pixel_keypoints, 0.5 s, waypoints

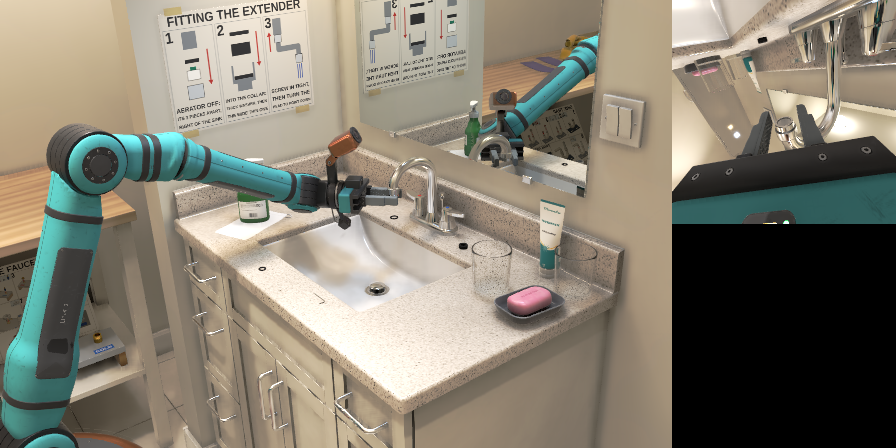R 136 -63 1659, 96 5 -28, 28 -41 87, 36. Base. Camera 733, -6 -91 -41

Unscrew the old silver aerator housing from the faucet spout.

R510475455562466501551454500 B500500500
